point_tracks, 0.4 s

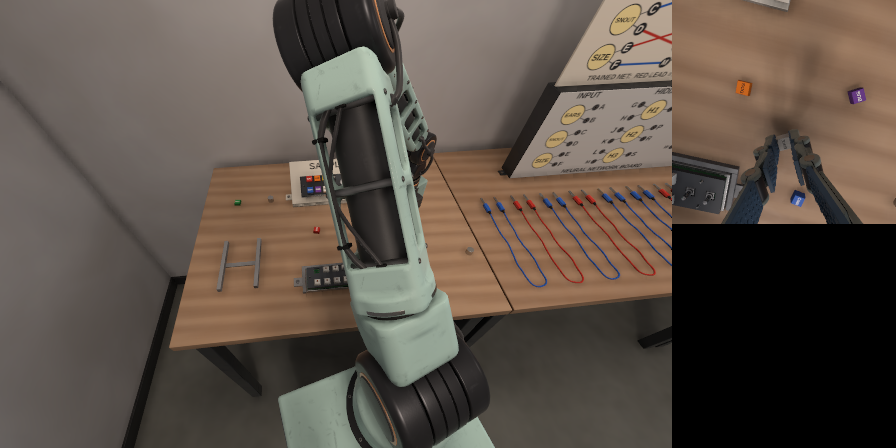R 154 19 797, -1 64 77, 82 -43 37, 17. Base. Camera 665, 0 -64 -77
0: (398.7, 199.1, 0.705)
1: (385.9, 232.9, 0.790)
2: (396.0, 226.9, 0.804)
base: (0.000, 0.000, 0.000)

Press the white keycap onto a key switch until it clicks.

0: (384.2, 201.0, 0.653)
1: (372.3, 233.7, 0.745)
2: (383.5, 233.6, 0.745)
